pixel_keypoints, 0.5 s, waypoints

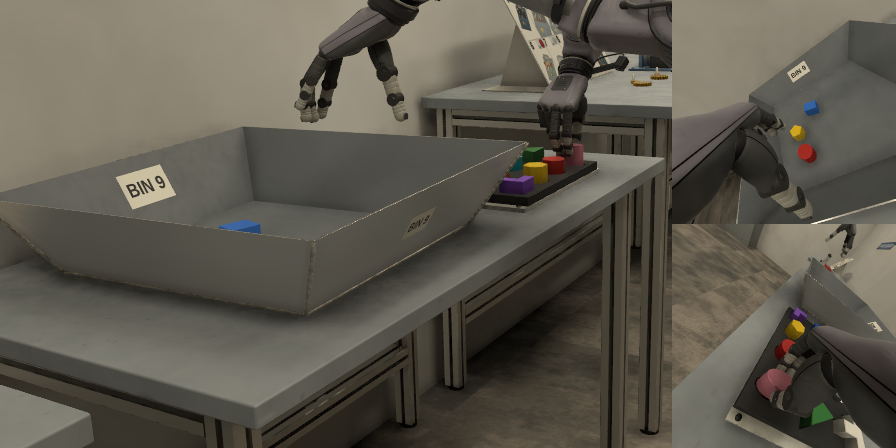R 444 -146 1874, 7 97 24, -61 24 -76, 22, tips 14 26 124, 22 63 126, 5 64 125, -12 43 56, -28 40 51. L 28 -145 1275, 6 96 26, 90 6 -43, 96, tips 15 12 123, 26 -105 124, 5 -106 125, -16 -106 122, -40 -102 103. Base. Camera 1149, -6 -96 -26

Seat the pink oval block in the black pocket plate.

R730300502734392499728396505t502515496i499491497m500493497r500500500l500500500 L516191500 B500500500
